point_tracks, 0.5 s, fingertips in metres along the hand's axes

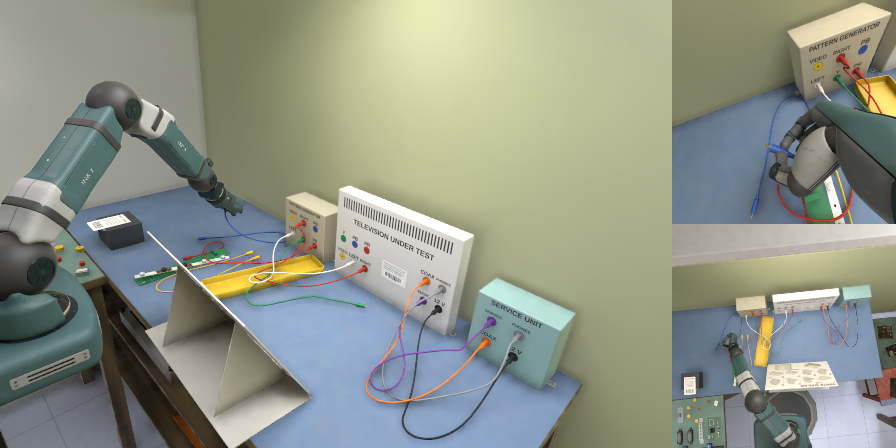R -361 -46 1403, -46 28 85, 88 31 37, 0, tips 18 35 106, 19 55 108, 7 44 63. Base. Camera 720, 5 -90 -43
0: (234.1, 196.9, 1.301)
1: (221.6, 208.0, 1.399)
2: (227.6, 210.0, 1.406)
3 thumb: (0.018, 0.035, 0.106)
4 index: (0.019, 0.055, 0.108)
5 middle: (0.007, 0.044, 0.063)
base: (0.000, 0.000, 0.000)

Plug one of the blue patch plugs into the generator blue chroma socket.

0: (251.5, 198.8, 1.242)
1: (242.5, 206.4, 1.350)
2: (247.8, 210.0, 1.354)
3 thumb: (0.019, 0.046, 0.100)
4 index: (0.021, 0.044, 0.102)
